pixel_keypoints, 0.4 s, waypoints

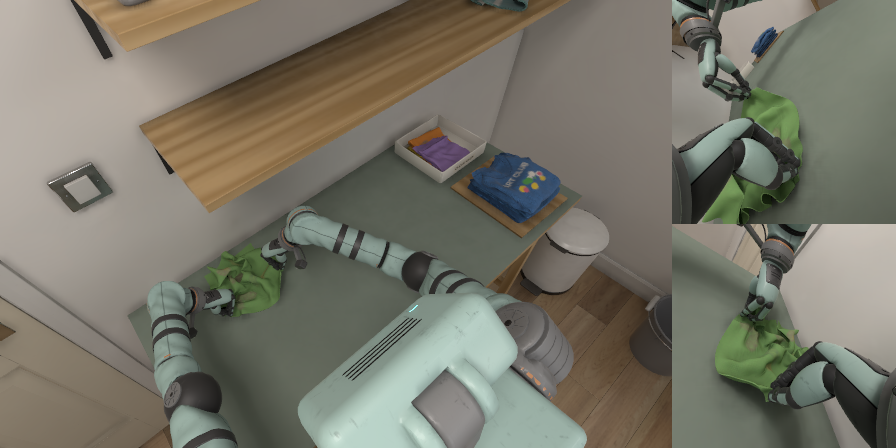R -158 114 1038, 7 62 78, -99 -8 15, 0, tips 12 30 105, 16 40 105, 4 41 105. L -284 233 1027, 8 60 79, -77 55 -33, 0, tips 12 -32 103, 20 -36 103, 3 -36 104. Base. Camera 1720, -7 -62 -78

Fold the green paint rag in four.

R432523501t503517494i500491496m500496498 L380598502392633502398626502t502490497i496506497m501502499 B500500500
